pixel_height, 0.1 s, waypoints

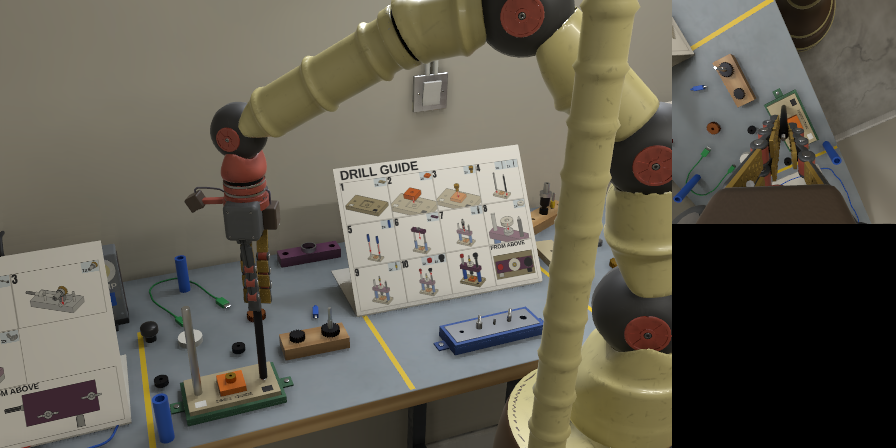R -145 576 911, 0 100 0, -10 0 -100, 12. Base. Camera 765, -1 44 90, 100 3 0

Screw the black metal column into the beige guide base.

R255296187500500500511 B500500500
